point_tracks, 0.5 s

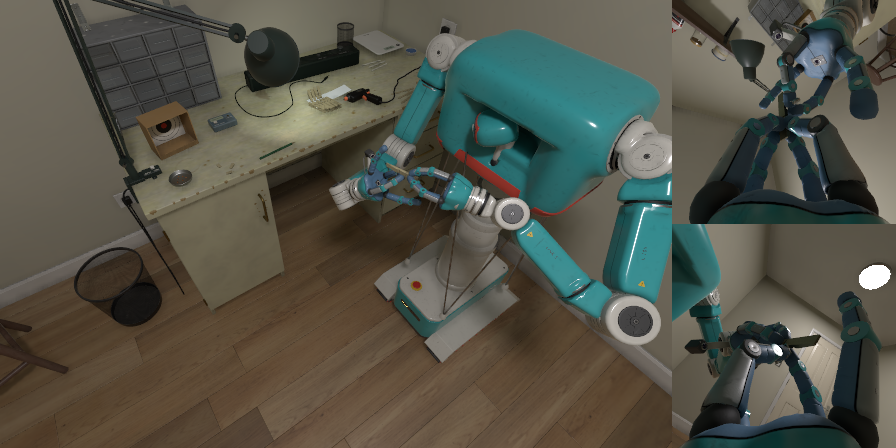R 149 -110 821, 59 -13 -80, -58 62 -53, 0, tips 0 -2 117, 75 0 122, 0 7 123, -76 0 122. L 173 -105 797, -89 -39 23, -3 56 83, 3, tips 0 8 122, 5 0 122, 0 -9 123, -5 0 123. Camera 1540, 1 -64 -77
0: (365.5, 186.5, 0.917)
1: (401.8, 172.9, 0.827)
2: (397.6, 177.7, 0.816)
3: (0.000, -0.002, 0.117)
4: (0.075, 0.000, 0.122)
5: (0.000, 0.007, 0.123)
6: (-0.076, 0.000, 0.122)
10: (464.6, 196.2, 0.770)
11: (411.3, 179.6, 0.807)
12: (413.5, 172.7, 0.788)
13: (0.000, 0.008, 0.122)
14: (0.005, 0.000, 0.122)
15: (0.000, -0.009, 0.123)
16: (-0.005, 0.000, 0.123)

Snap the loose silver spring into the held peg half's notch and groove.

0: (364.6, 189.2, 0.928)
1: (400.2, 176.1, 0.838)
2: (396.1, 180.8, 0.827)
3: (0.000, 0.005, 0.112)
4: (0.084, 0.000, 0.117)
5: (0.000, -0.016, 0.105)
6: (-0.085, 0.000, 0.116)
10: (464.5, 196.2, 0.770)
11: (411.4, 179.2, 0.805)
12: (413.3, 173.2, 0.789)
13: (0.002, -0.015, 0.105)
14: (-0.024, -0.001, 0.099)
15: (0.003, 0.028, 0.086)
16: (0.030, -0.001, 0.089)
